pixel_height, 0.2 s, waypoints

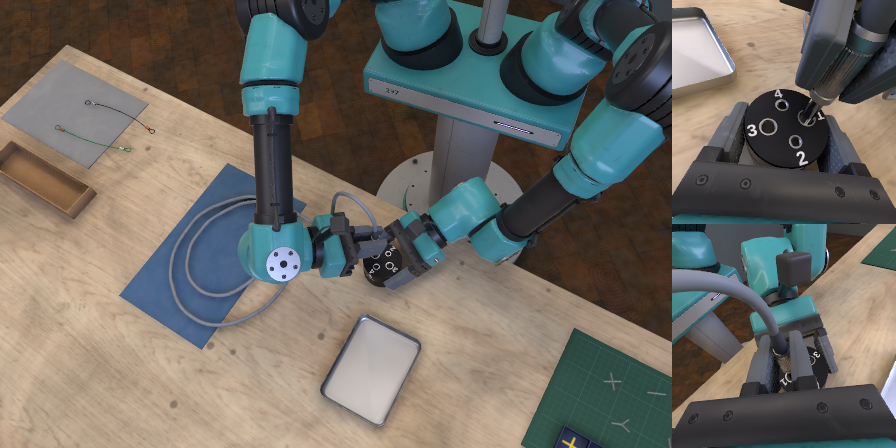R -2 875 424, 92 32 23, 24 0 -97, 15. L 10 955 414, -83 38 -40, -43 0 90, 69. Camera 979, -7 88 46, 100 8 0

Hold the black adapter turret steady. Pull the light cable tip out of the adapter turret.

R375241099500500500492 L382264024500500500487
